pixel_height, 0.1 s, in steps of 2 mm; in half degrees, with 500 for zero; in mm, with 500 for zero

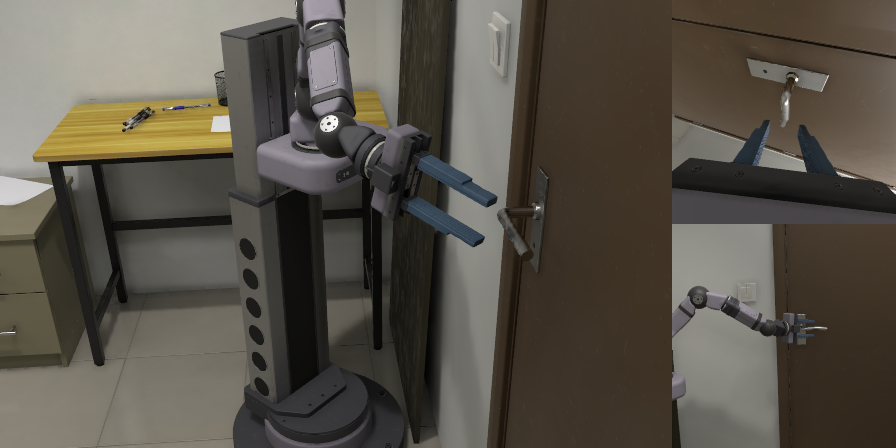R 176 455 883, 69 20 -69, 20 -98 -8, 52. Camera 1487, -2 46 89, 100 3 0

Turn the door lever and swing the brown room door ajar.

R502230514498509490500
